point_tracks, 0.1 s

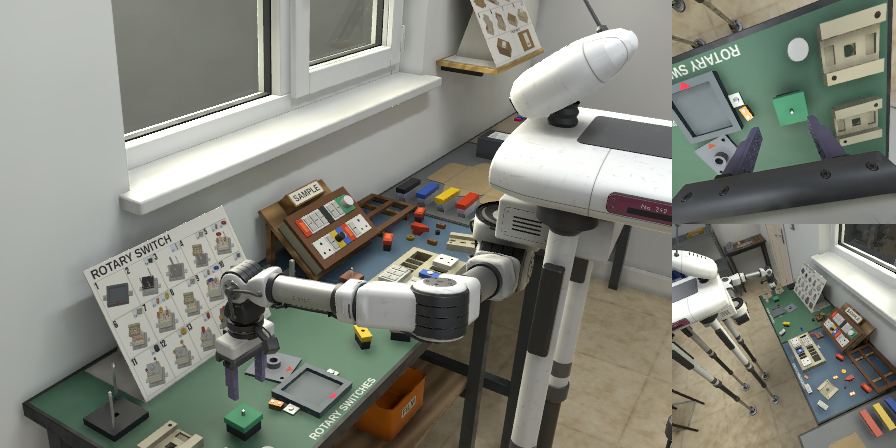R -171 306 1393, -3 91 42, -61 32 -72, 63. Base. Camera 971, 3 -91 -42
0: (244.2, 329.8, 1.342)
1: (260.7, 372.5, 1.423)
2: (230.5, 393.2, 1.363)
base: (0.000, 0.000, 0.000)

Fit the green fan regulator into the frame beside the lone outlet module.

0: (240.2, 342.2, 1.342)
1: (256.4, 384.1, 1.424)
2: (226.9, 405.7, 1.363)
